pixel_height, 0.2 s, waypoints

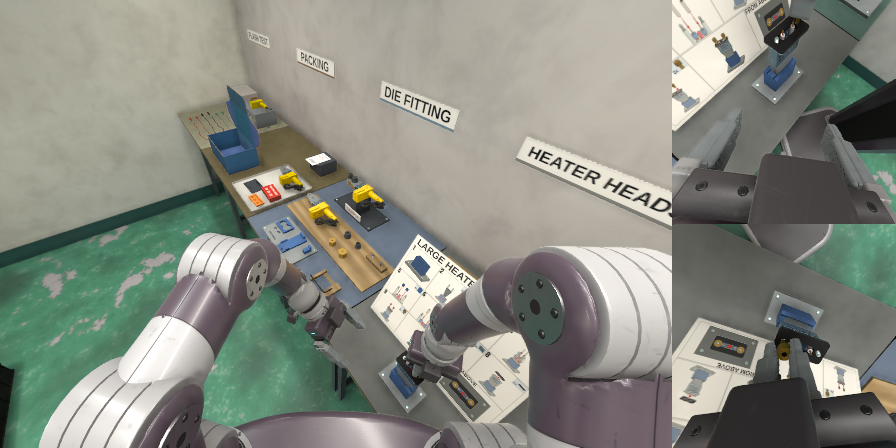R 192 657 221, -2 100 2, -92 -2 40, 16. L 36 677 292, 63 72 -30, -43 0 -90, 94. Base. Camera 828, 0 69 73, 100 0 0

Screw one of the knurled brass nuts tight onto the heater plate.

R421371169500543501484 L350342151 B500500500
